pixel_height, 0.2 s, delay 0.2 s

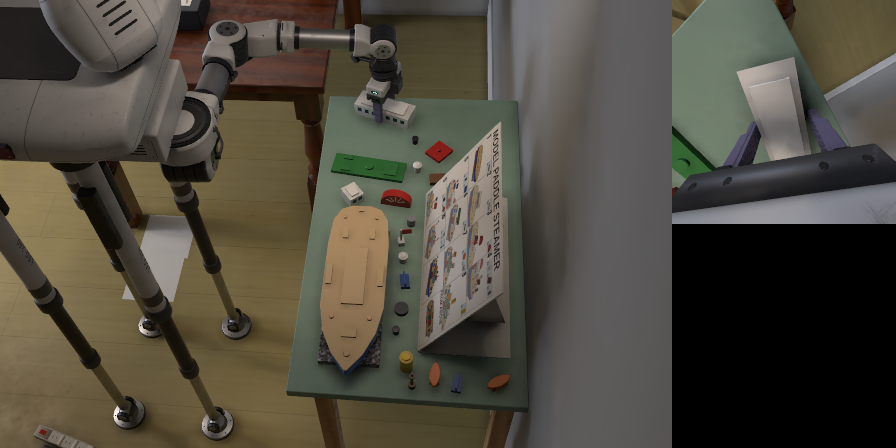R 21 1504 1442, 0 100 -1, 44 1 90, 66. Base. Camera 1528, -6 81 58, 100 7 0

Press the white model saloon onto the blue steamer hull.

R384107024500500500477 B500500500
